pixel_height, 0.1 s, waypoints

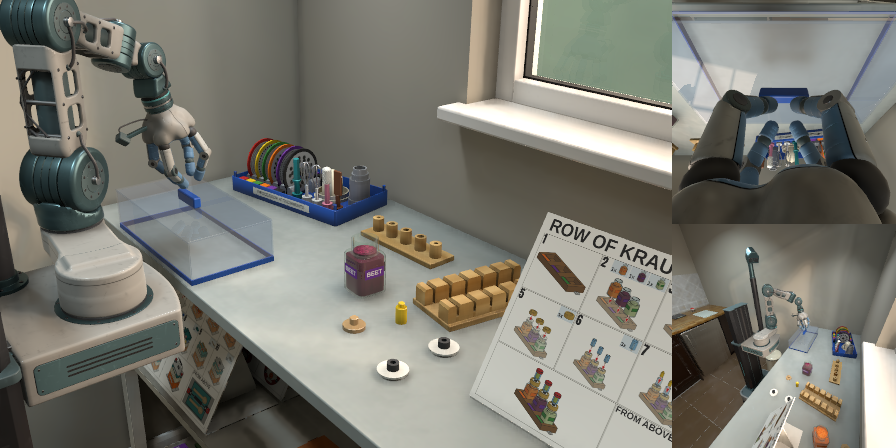R -324 540 1552, 22 96 16, 13 -20 97, 31, tips 0 -25 158, 25 0 158, 0 25 157, -25 0 157. Base. Camera 701, 0 39 92, 100 1 0

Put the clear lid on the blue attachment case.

R186175159500500500502t500497500i503500500m500503500r497500500 B500500500
